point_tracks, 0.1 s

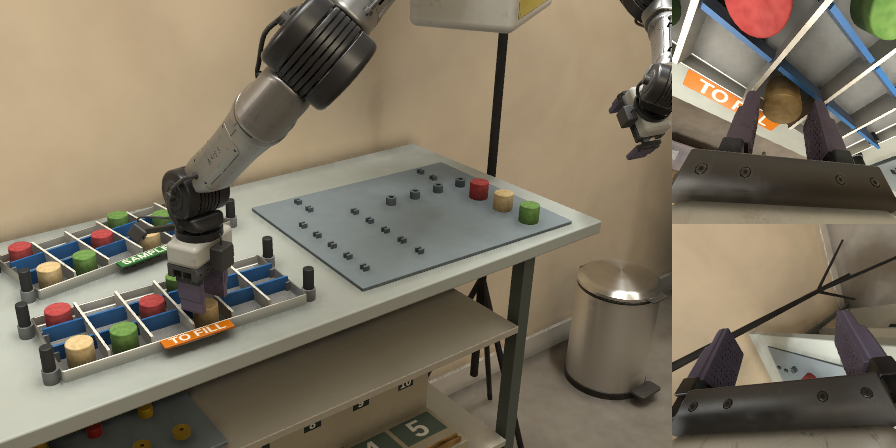R 586 -187 1573, -6 33 94, 23 92 -31, 94. L -199 108 1186, 0 91 42, 45 -37 81, 46. Base. Camera 644, 0 -91 -42
0: (654.6, 101.0, 1.460)
1: (618.1, 104.6, 1.591)
2: (637.6, 155.2, 1.555)
10: (197.6, 222.1, 1.136)
11: (216.0, 284.8, 1.213)
12: (190.4, 304.4, 1.159)
base: (0.000, 0.000, 0.000)

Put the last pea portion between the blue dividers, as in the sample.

0: (654.4, 101.1, 1.460)
1: (618.0, 104.7, 1.590)
2: (637.4, 155.3, 1.555)
10: (214.8, 205.9, 1.142)
11: (232.0, 269.3, 1.219)
12: (207.2, 288.1, 1.165)
